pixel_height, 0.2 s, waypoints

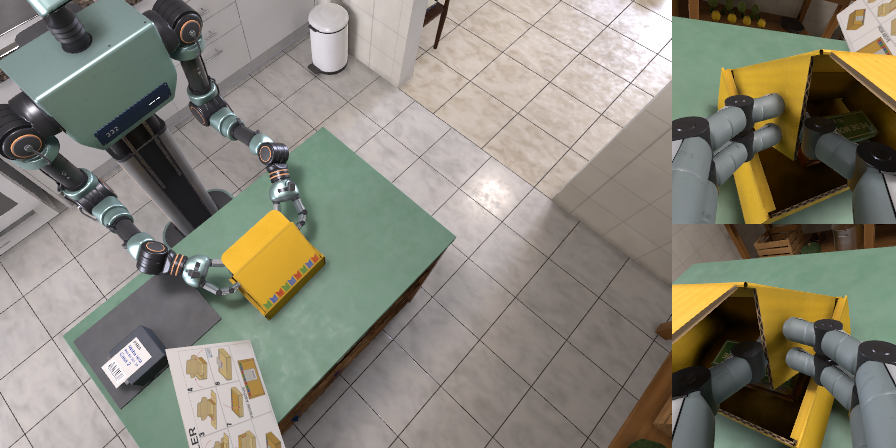R -296 1119 322, 91 37 -18, -30 28 -91, 1, tips 0 -10 144, 12 8 144, -12 8 144. L -142 1122 488, 25 37 -89, -88 -28 -37, 0, tips 0 9 144, 12 -8 144, -12 -9 144. Base. Camera 1251, -1 91 41, 100 1 0

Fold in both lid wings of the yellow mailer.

R236281112488496489499t500522487i500489496m500486494 L292228112490503487499t500477486i500510497m500516493 B500500500
